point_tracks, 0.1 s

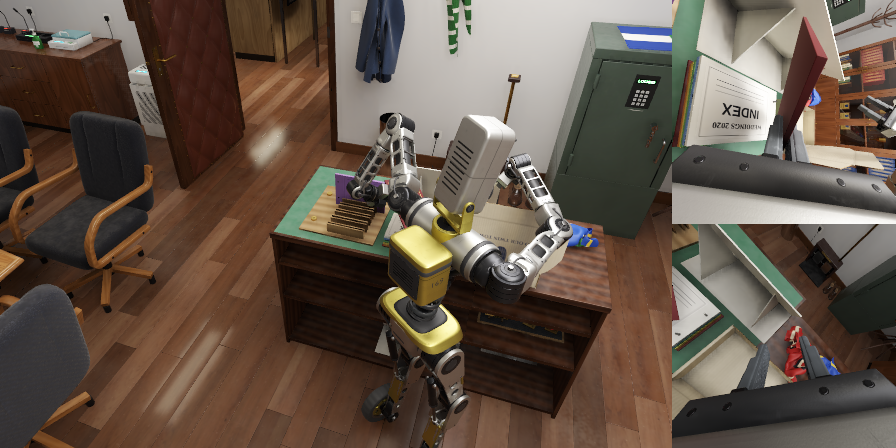R 647 -166 1833, 8 19 98, 71 -70 8, 42. L 253 -94 1932, 85 19 49, 53 -38 -76, 6. Base. Camera 2170, -2 -78 -63
0: (512.0, 170.3, 1.716)
1: (497.7, 185.3, 1.831)
2: (508.8, 174.2, 1.835)
10: (373.5, 193.5, 1.873)
11: (399.4, 198.6, 1.922)
12: (395.4, 201.2, 1.942)
base: (0.000, 0.000, 0.000)

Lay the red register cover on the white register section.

0: (511.9, 170.3, 1.716)
1: (497.7, 185.3, 1.831)
2: (508.7, 174.2, 1.835)
10: (375.8, 202.8, 1.886)
11: (401.5, 203.4, 1.938)
12: (398.9, 206.1, 1.952)
